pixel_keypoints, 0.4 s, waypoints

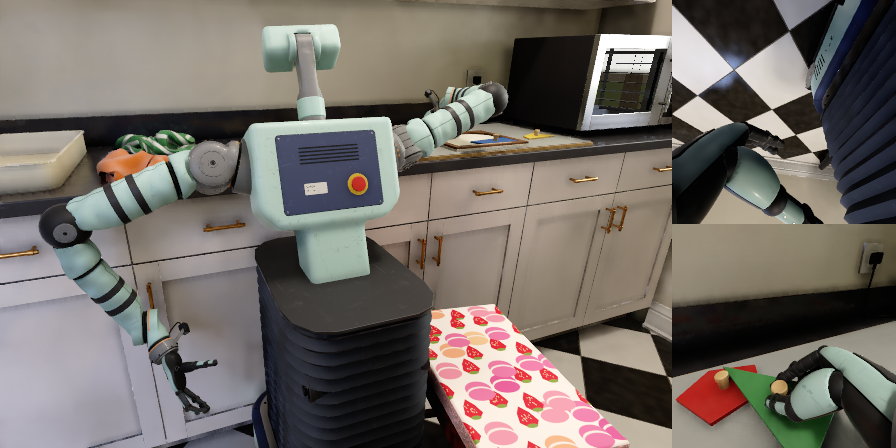R 313 -367 1619, -66 54 51, 39 -34 86, 0, tips 16 34 104, 20 53 107, 5 31 89. L -281 357 945, 96 13 -23, 16 -98 11, 81, tips 13 10 103, 18 -89 104, 3 -89 105. Base. Camera 1201, 0 -93 -37

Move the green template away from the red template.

R616323506590355507591354507t500506498i499495499m500500500 L326722500 B500500500
